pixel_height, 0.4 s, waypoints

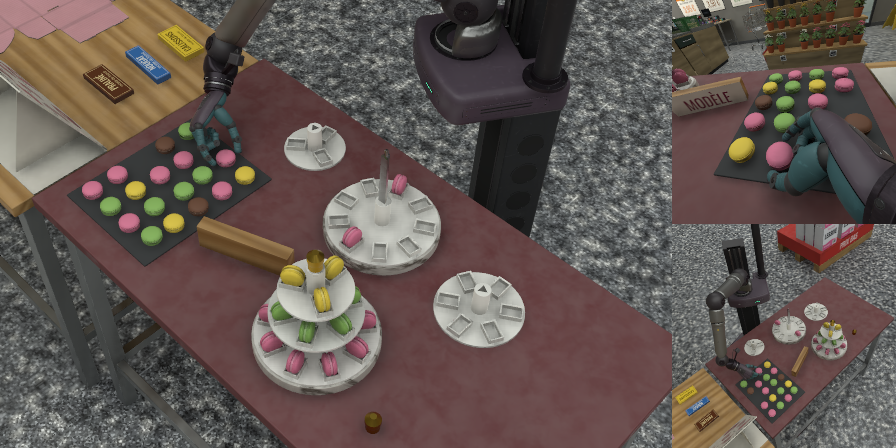R -234 1415 1431, 43 71 -56, -79 -1 -61, 32, tips 15 15 124, 15 79 126, 6 43 75, -10 40 66, -22 39 59. Base. Camera 1439, 0 75 66, 100 -1 0

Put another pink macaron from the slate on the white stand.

R223154023500500500493t500505500i500495500m500500500r500500500l500500500 B500500500
